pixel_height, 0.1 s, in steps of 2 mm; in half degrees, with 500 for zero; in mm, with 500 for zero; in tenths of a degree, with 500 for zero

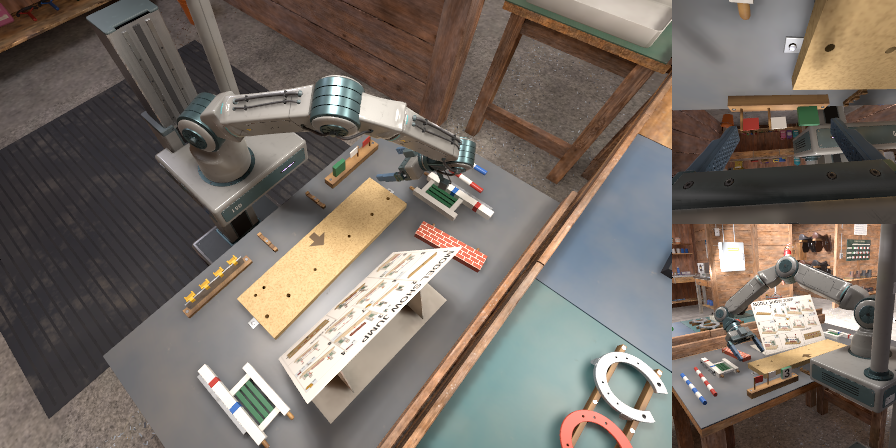R 136 817 665, -65 64 42, -55 -1 -84, 110. Base. Camera 1686, -3 87 49, 100 3 0

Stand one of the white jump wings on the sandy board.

R403159425499514499500 B500500500
